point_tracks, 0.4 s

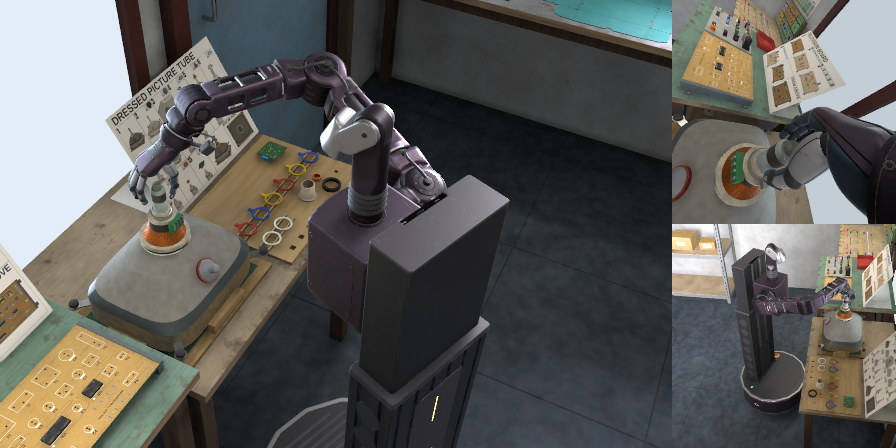R -353 -60 1560, -4 73 68, -88 30 -37, 46, tips 13 11 104, 18 70 105, 3 70 105, -10 70 102, -23 71 92. Base. Camera 2067, 3 -72 -70
0: (150.4, 144.9, 1.478)
1: (173.5, 188.3, 1.572)
2: (141.6, 197.7, 1.548)
3: (0.013, 0.011, 0.104)
4: (0.018, 0.070, 0.105)
5: (0.003, 0.070, 0.105)
6: (-0.010, 0.070, 0.102)
7: (-0.023, 0.071, 0.092)
base: (0.000, 0.000, 0.000)

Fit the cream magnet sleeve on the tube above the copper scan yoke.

0: (168.2, 110.0, 1.469)
1: (190.4, 155.7, 1.563)
2: (158.5, 164.8, 1.538)
3: (0.013, 0.010, 0.104)
4: (0.018, 0.069, 0.105)
5: (0.003, 0.069, 0.105)
